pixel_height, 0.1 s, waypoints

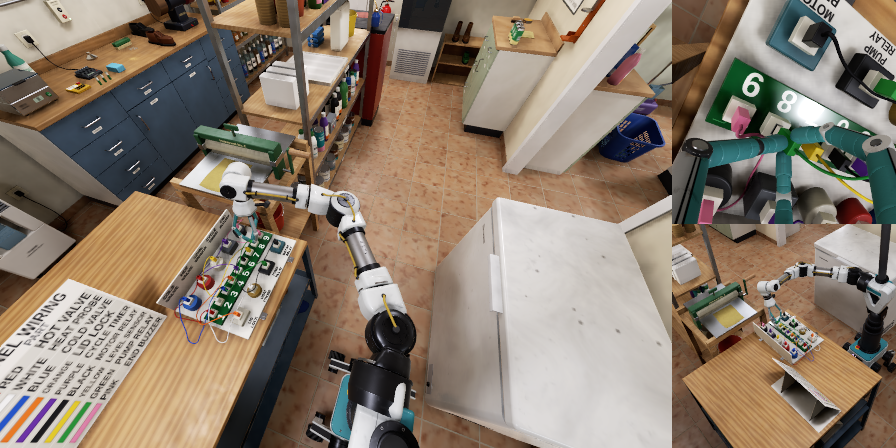R -347 832 481, -7 96 -28, -31 -29 -91, 6, tips 0 -3 198, 13 6 199, -10 6 199. Base. Head -71 56. Camera 903, 0 83 56, 100 0 0

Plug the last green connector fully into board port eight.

R251238068500500500497t500504499i476495491m523495491 B500500500 E501500
